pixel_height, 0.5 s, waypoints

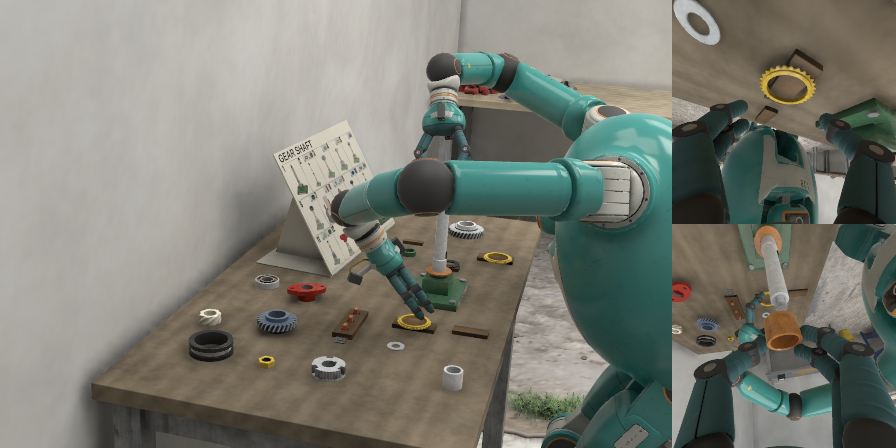R 238 491 1817, -1 80 -60, 97 -14 -21, 29, tips 0 -25 145, 12 25 147, -12 19 146. L 183 711 1650, 59 80 1, -16 11 98, 79, tips 0 49 145, 12 -47 147, -12 -48 147. Camera 766, 1 32 95, 100 -3 0

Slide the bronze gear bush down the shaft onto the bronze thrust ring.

R440234139504500498485t500504499i500492498m500500500 L416301055500500500501t500500500i500500500m500500500
